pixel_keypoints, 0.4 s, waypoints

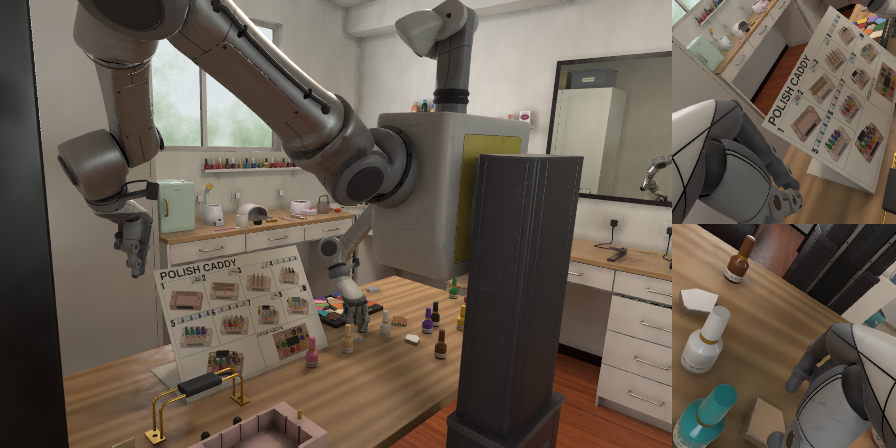R 54 299 1300, -2 99 17, 51 15 -84, 25, tips 15 22 122, 17 80 123, 7 47 80, -11 43 71. L -364 81 822, -4 98 22, 6 22 -97, 0, tips 17 -41 133, 20 -54 135, 7 -47 74, -11 -44 65. Base. Camera 579, 3 -98 -19

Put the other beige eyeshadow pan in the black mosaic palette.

R517605503513661501521667506t500500500i499500500m500500501r500500501 L298469500t501496499i499497500m500500500r500500500 B500500500
